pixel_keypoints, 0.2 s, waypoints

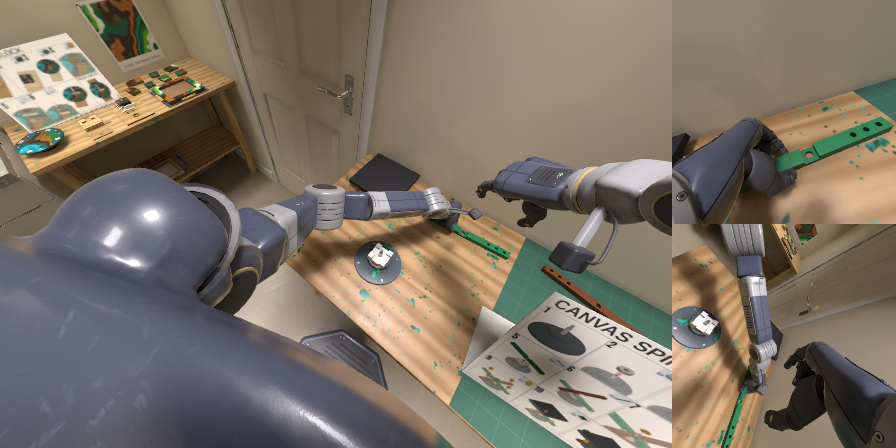R 316 -32 426, 32 28 90, -61 -67 43, 47, tips 15 5 124, 14 89 125, 6 43 74, -10 40 66, -21 39 59. L 405 7 776, 35 67 65, -59 70 -40, 10, tips 15 -29 125, 15 -66 126, 6 -43 74, -10 -40 66, -22 -39 60. Base. Head 34 57. Camera 676, 0 -54 -84

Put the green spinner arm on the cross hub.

R693429500681492497647457503t500500500i500499500m500500500r500500500l500500499 L615463500614505503616499498t504467485i506532485m500500497r500500498l501500498
